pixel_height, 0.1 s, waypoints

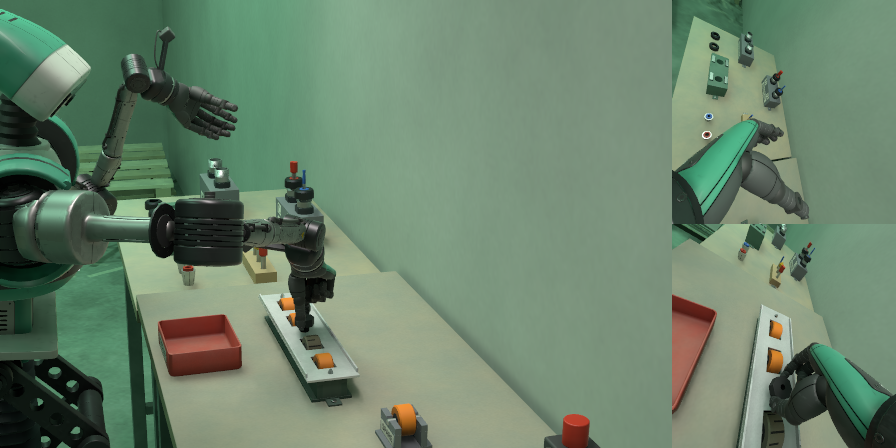R -54 723 1758, 1 100 -1, 12 1 99, 16, tips 17 25 124, 15 67 125, 7 45 62, -10 43 56, -22 42 51. L -213 420 2113, 94 34 -4, 12 -43 -89, 96, tips 15 12 123, 21 -106 124, 4 -106 125, -13 -107 122, -28 -104 102. Base. Camera 796, 0 30 96, 100 -1 0

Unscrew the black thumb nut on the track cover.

R304318071501412502485t498519495i503481494m500500500r500500500l501499500 L231114376500500500500 B500501500
